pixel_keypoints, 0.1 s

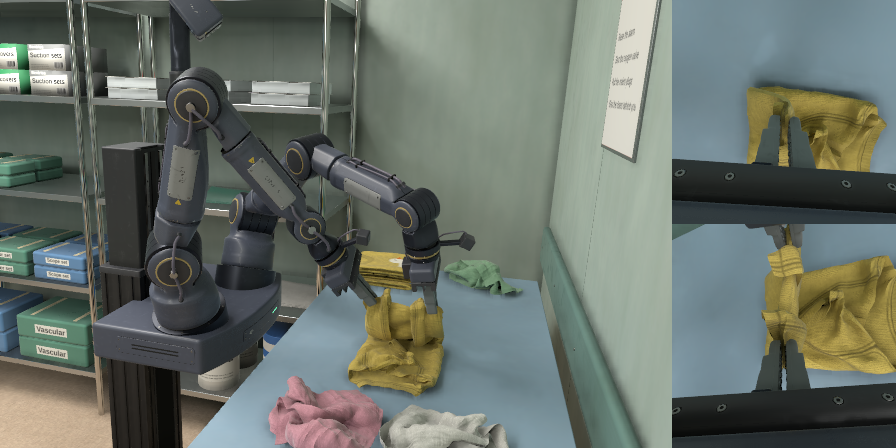R 73 158 1191, 60 70 38, -16 57 -80, 4. L 199 169 1157, 20 88 43, -25 47 -85, 8. Base. Camera 1409, 3 -97 -24

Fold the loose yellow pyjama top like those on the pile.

R496568484531620483529629488 L583562484592644483593628488 B500500500
